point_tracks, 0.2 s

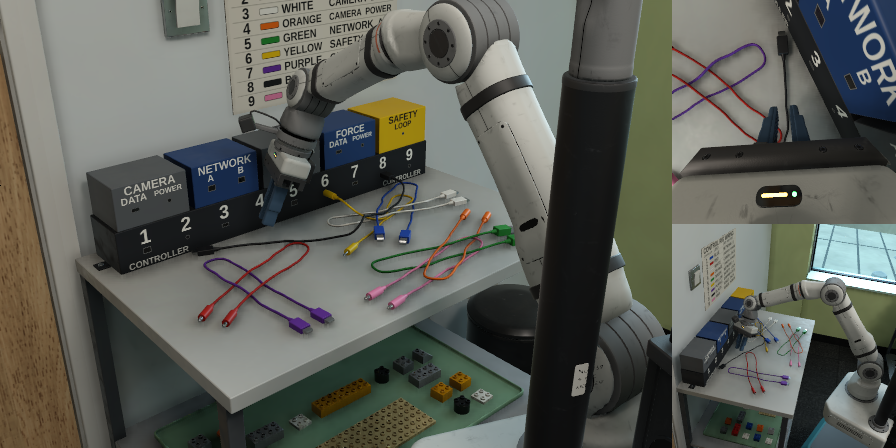R -116 -14 1281, -35 89 29, -28 -40 87, 16. Camera 574, -2 -91 -42
0: (290.4, 150.5, 1.246)
1: (269.2, 218.8, 1.265)
2: (265.0, 210.7, 1.296)

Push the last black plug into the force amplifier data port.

0: (286.0, 153.2, 1.250)
1: (264.9, 221.2, 1.269)
2: (260.5, 213.1, 1.300)
